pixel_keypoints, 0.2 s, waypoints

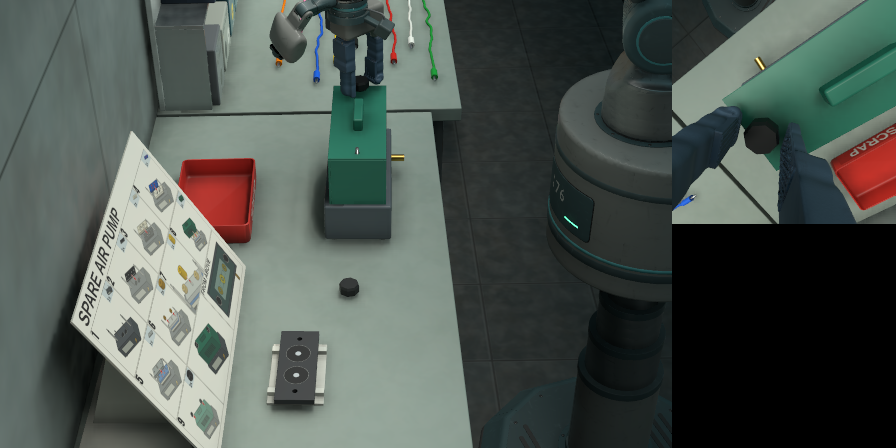R 25 -234 1915, 3 80 60, -78 40 -48, 41. Camera 1146, -2 -80 -60

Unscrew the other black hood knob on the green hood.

R510196504528288498494293510
